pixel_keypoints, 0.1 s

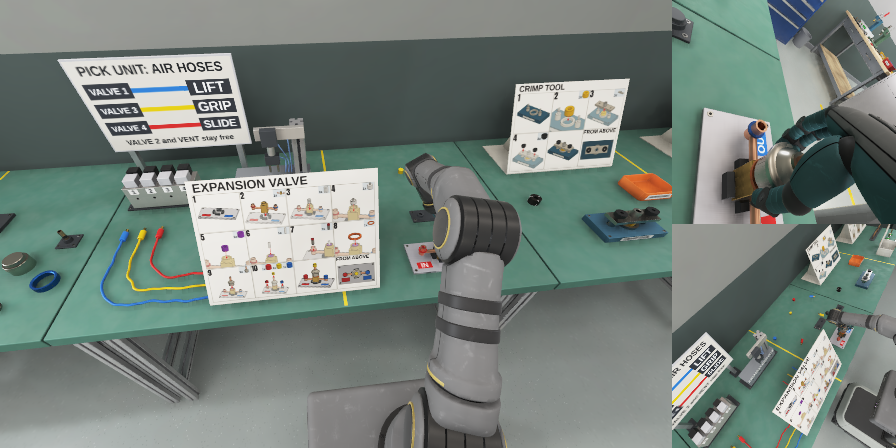R 293 42 768, 1 69 73, 84 39 -38, 43, tips 13 11 105, 18 67 105, 4 68 105. Base. Camera 655, 0 -69 -72

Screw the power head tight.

R623472499596521485623522514t500500500i500500500m499500500 B500500500
